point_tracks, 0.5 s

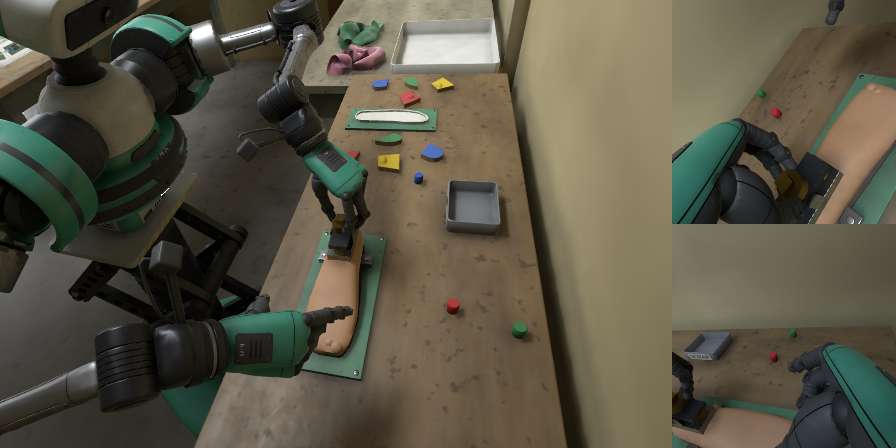R -43 110 526, 25 -9 96, 97 9 -25, 72, tips 15 -12 123, 15 106 124, 6 43 75, -10 40 67, -21 39 59. L 9 -6 687, 10 70 70, -77 -39 51, 23, tips 14 -27 124, 25 -66 125, 6 -65 125, -9 -40 59, -21 -40 54. Base. Camera 595, -11 -71 -70
0: (264.8, 338.3, 0.411)
1: (271.3, 300.4, 0.538)
2: (336.0, 310.2, 0.515)
3: (0.015, -0.012, 0.123)
4: (0.015, 0.106, 0.124)
5: (0.006, 0.043, 0.075)
6: (-0.010, 0.040, 0.067)
7: (-0.021, 0.039, 0.059)
10: (332.6, 164.0, 0.603)
11: (330.7, 214.8, 0.698)
12: (349.8, 224.3, 0.677)
13: (0.014, -0.027, 0.124)
14: (0.025, -0.066, 0.125)
15: (0.006, -0.065, 0.125)
16: (-0.009, -0.040, 0.059)
17: (-0.021, -0.040, 0.054)
base: (0.000, 0.000, 0.000)

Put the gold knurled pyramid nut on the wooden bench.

0: (264.6, 338.5, 0.410)
1: (271.1, 300.6, 0.537)
2: (335.8, 310.3, 0.515)
6: (-0.010, 0.040, 0.066)
10: (333.4, 164.3, 0.602)
11: (332.3, 222.8, 0.683)
12: (346.4, 216.9, 0.690)
13: (0.018, -0.043, 0.120)
14: (0.023, -0.057, 0.123)
15: (0.006, -0.058, 0.123)
16: (-0.010, -0.041, 0.056)
17: (-0.021, -0.041, 0.052)
